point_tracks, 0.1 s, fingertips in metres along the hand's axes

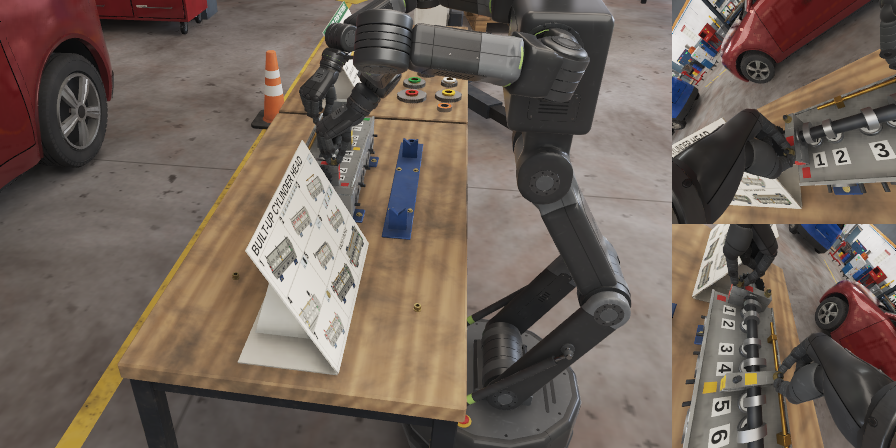R -38 -266 1635, 2 83 55, -66 42 -62, 1, tips 14 35 124, 16 58 125, 7 44 66, -10 40 58, -21 40 53. L -6 -155 1465, 1 84 54, 99 -9 11, 1, tips 15 -35 124, 16 -57 125, 6 -45 64, -10 -41 57, -22 -41 52. Base. Camera 860, -1 -84 -55
0: (319.1, 77.1, 1.569)
1: (323.2, 120.0, 1.641)
2: (317.9, 122.5, 1.629)
3 thumb: (0.014, 0.035, 0.124)
4 index: (0.016, 0.058, 0.125)
5 middle: (0.007, 0.044, 0.066)
6 ring: (-0.010, 0.040, 0.058)
7 little: (-0.021, 0.040, 0.053)
10: (331.6, 109.0, 1.400)
11: (336.9, 156.7, 1.466)
12: (328.1, 157.4, 1.464)
13 thumb: (0.015, -0.035, 0.124)
14 index: (0.016, -0.057, 0.125)
15 middle: (0.006, -0.045, 0.064)
16 ring: (-0.010, -0.041, 0.057)
17 little: (-0.022, -0.041, 0.052)
base: (0.000, 0.000, 0.000)

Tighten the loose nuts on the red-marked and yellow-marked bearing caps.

0: (319.8, 77.1, 1.569)
1: (324.2, 120.5, 1.639)
2: (317.7, 122.3, 1.630)
3 thumb: (0.018, 0.050, 0.119)
4 index: (0.019, 0.042, 0.118)
5 middle: (0.007, 0.044, 0.064)
6 ring: (-0.009, 0.041, 0.057)
7 little: (-0.021, 0.041, 0.051)
10: (331.8, 108.8, 1.398)
11: (336.6, 156.9, 1.463)
12: (328.1, 156.5, 1.465)
13 thumb: (0.016, -0.052, 0.118)
14 index: (0.018, -0.043, 0.120)
15 middle: (0.006, -0.045, 0.063)
17 little: (-0.021, -0.041, 0.051)
